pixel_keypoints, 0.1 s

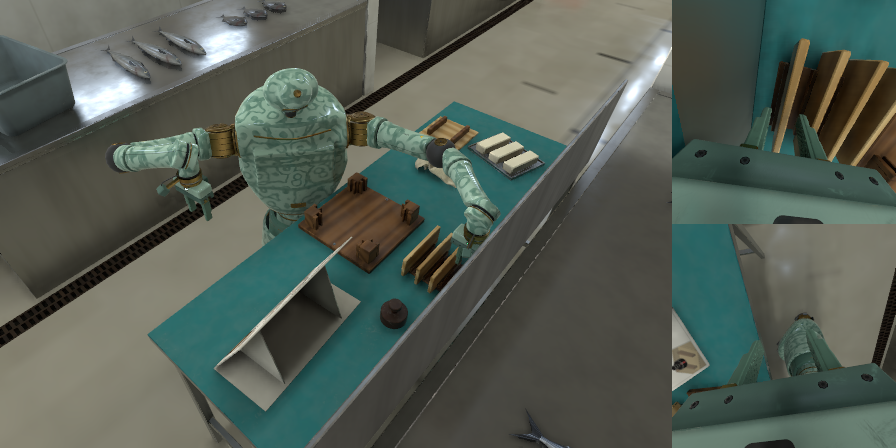R -410 -38 1388, 0 71 71, -81 -42 42, 60. L 387 118 1368, -1 70 71, -75 -48 46, 36. Base. Camera 1162, 0 -70 -71

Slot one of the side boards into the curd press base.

R356434500 L637517500620550500636565500 B500500500
